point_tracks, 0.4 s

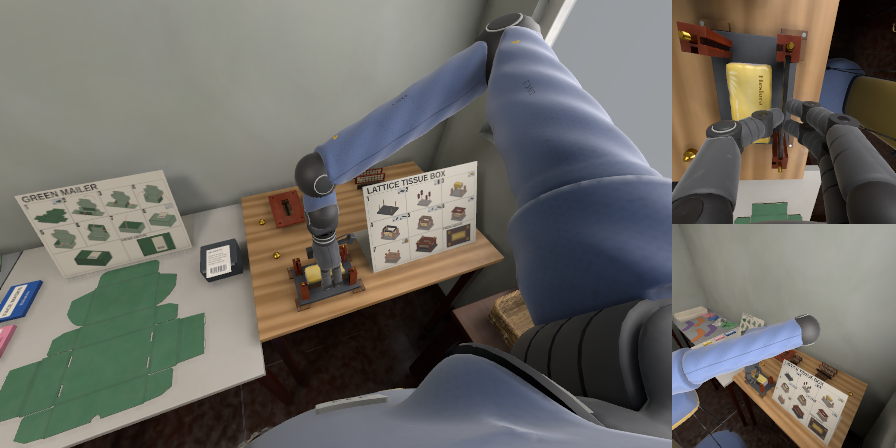R -24 162 754, 3 72 70, 34 65 -68, 0, tips 0 -12 176, 15 10 178, -15 10 178. Base. Head -19 48. Camera 1588, 0 -67 -75
0: (324.6, 251.6, 0.670)
1: (326.1, 274.4, 0.761)
2: (328.2, 279.7, 0.747)
3: (0.000, -0.012, 0.176)
4: (0.015, 0.010, 0.178)
5: (-0.015, 0.010, 0.178)
base: (0.000, 0.000, 0.000)
head: (-0.337, 0.836)

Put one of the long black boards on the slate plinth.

0: (324.4, 251.5, 0.671)
1: (325.7, 273.6, 0.763)
2: (328.4, 280.5, 0.746)
3: (0.000, -0.016, 0.176)
4: (0.015, 0.014, 0.178)
5: (-0.015, 0.014, 0.178)
